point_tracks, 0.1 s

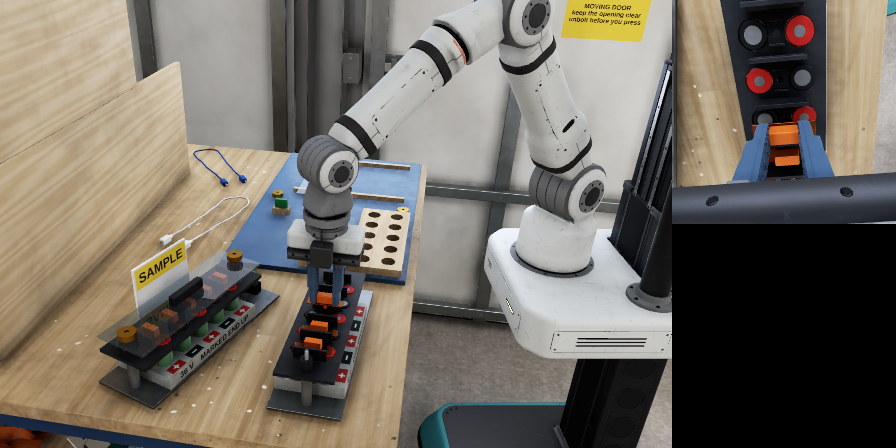R -17 113 968, -2 88 47, 98 11 -16, 25. Camera 667, 2 -88 -47
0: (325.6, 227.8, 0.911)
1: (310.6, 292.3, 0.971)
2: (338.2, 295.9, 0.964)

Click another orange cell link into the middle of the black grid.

0: (326.2, 233.9, 0.916)
1: (318.4, 298.8, 0.974)
2: (330.9, 300.5, 0.970)
